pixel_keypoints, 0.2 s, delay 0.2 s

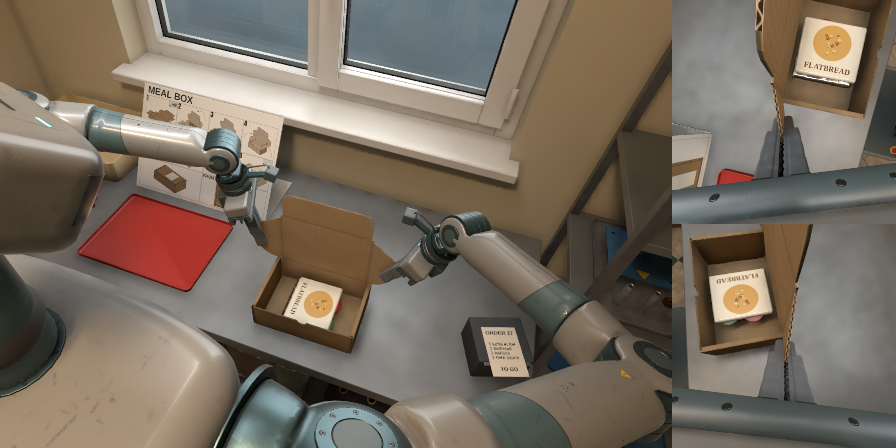R 115 113 1027, -44 38 82, 60 -56 58, 2. L -175 34 1078, 18 67 72, 4 72 -69, 2. Base. Camera 968, 5 -68 -73

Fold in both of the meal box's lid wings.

R554569467532585489544581483 L414489467433539481425529481 B500500500
